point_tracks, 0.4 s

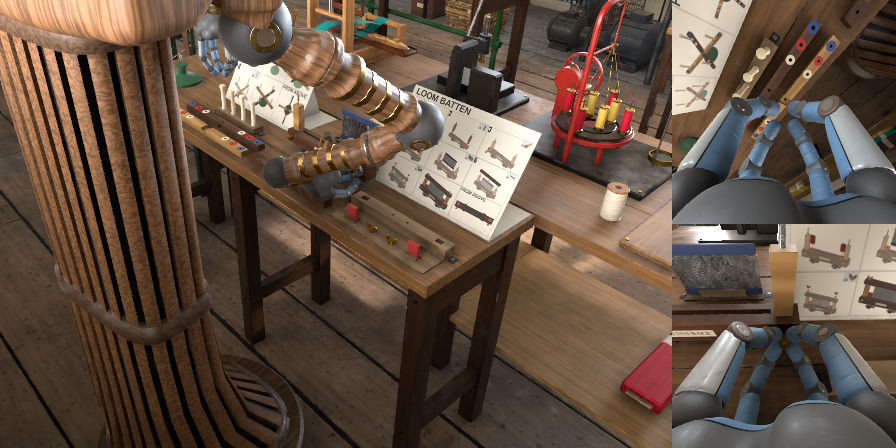R 48 -141 1800, 70 -3 72, 25 95 -21, 16, tips 0 -18 178, 18 0 178, 1 18 178, -17 -1 178. L -362 -494 1978, -1 82 57, 55 48 -68, 23, tips 0 22 179, 21 0 178, 0 -21 178, -21 0 178. Base. Camera 1821, 1 -82 -57
0: (322.1, 173.2, 1.714)
1: (350.0, 168.6, 1.804)
2: (353.1, 180.0, 1.797)
3: (0.000, -0.018, 0.178)
4: (0.018, 0.000, 0.178)
5: (0.001, 0.018, 0.178)
6: (-0.017, -0.001, 0.178)
10: (217.8, 30.4, 1.910)
11: (224.3, 70.2, 1.964)
12: (218.4, 65.9, 1.993)
13: (0.000, 0.022, 0.179)
14: (0.021, 0.000, 0.178)
15: (0.000, -0.021, 0.178)
16: (-0.021, 0.000, 0.178)
base: (0.000, 0.000, 0.000)

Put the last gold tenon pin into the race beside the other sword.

0: (321.5, 172.8, 1.713)
1: (349.0, 167.4, 1.804)
2: (352.8, 181.5, 1.795)
3: (0.000, -0.023, 0.178)
4: (0.023, 0.000, 0.178)
5: (0.001, 0.022, 0.178)
6: (-0.023, 0.000, 0.178)
10: (217.8, 30.4, 1.910)
11: (224.3, 70.2, 1.963)
12: (218.4, 65.9, 1.993)
13: (0.000, 0.022, 0.178)
14: (0.021, 0.000, 0.179)
15: (0.000, -0.022, 0.179)
16: (-0.021, 0.000, 0.179)
